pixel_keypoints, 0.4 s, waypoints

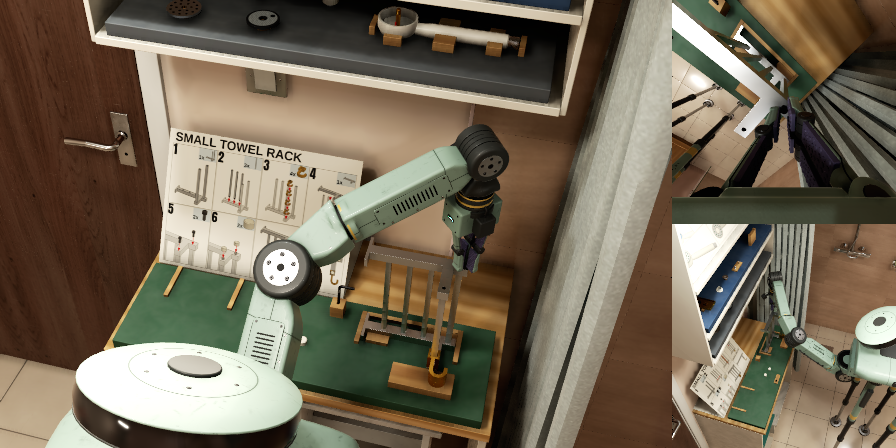R 227 64 1517, -1 72 69, 89 -31 34, 8. Base. Camera 1375, 1 -72 -69

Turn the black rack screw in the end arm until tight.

R630480500617550506627556495 B500500500
